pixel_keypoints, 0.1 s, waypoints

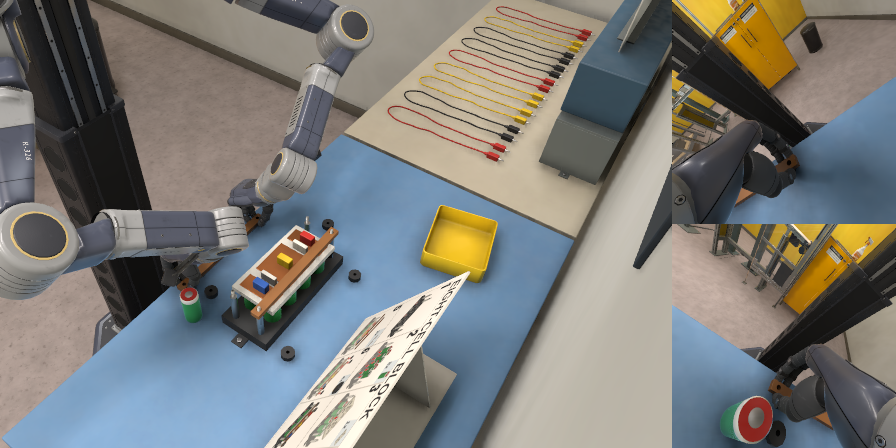R -289 111 1066, -5 68 73, -82 -45 36, 13, tips 15 33 124, 23 60 126, 6 60 125, -10 42 56, -22 42 51. L -172 -11 1188, -5 68 73, 83 43 -35, 13, tips 15 -34 124, 24 -61 126, 6 -62 124, -10 -44 56, -22 -42 51. Base. Camera 889, 5 -68 -73

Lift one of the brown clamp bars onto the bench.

R340527505354591506347583502t500505499i499496499m500497499r500500500l500500500 L416433505424496506417491503t501495499i499504499m500502499r500500500l501501501 B500499500
